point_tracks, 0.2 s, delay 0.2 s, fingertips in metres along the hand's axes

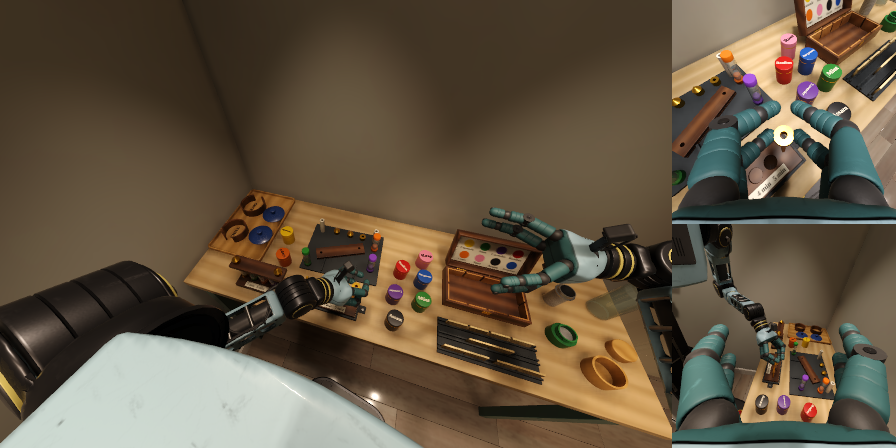R 284 44 400, -97 -9 23, 20 -84 50, 112, tips 19 -66 131, 19 66 131, -19 66 131, -19 -66 131. L 64 163 635, 66 6 74, 53 66 -53, 9, tips 19 14 130, 19 -11 129, -19 -17 131, -19 17 131. Base. Camera 748, 0 -63 -78
0: (581.7, 257.2, 0.372)
1: (504.2, 285.2, 0.367)
2: (492.7, 217.0, 0.433)
3 thumb: (0.019, -0.066, 0.131)
4 index: (0.019, 0.066, 0.131)
5 middle: (-0.019, 0.066, 0.131)
6 ring: (-0.019, -0.066, 0.131)
10: (328.2, 288.3, 0.546)
11: (361.1, 286.0, 0.628)
12: (354.9, 277.7, 0.643)
13 thumb: (0.019, 0.014, 0.130)
14 index: (0.019, -0.011, 0.129)
15 middle: (-0.019, -0.017, 0.131)
16 ring: (-0.019, 0.017, 0.131)
base: (0.000, 0.000, 0.000)

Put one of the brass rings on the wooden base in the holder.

0: (581.8, 257.2, 0.372)
1: (504.2, 285.3, 0.367)
2: (492.7, 217.0, 0.433)
10: (326.2, 291.5, 0.553)
11: (359.0, 288.8, 0.635)
12: (352.9, 280.5, 0.650)
15 middle: (-0.019, -0.011, 0.130)
16 ring: (-0.019, 0.010, 0.130)
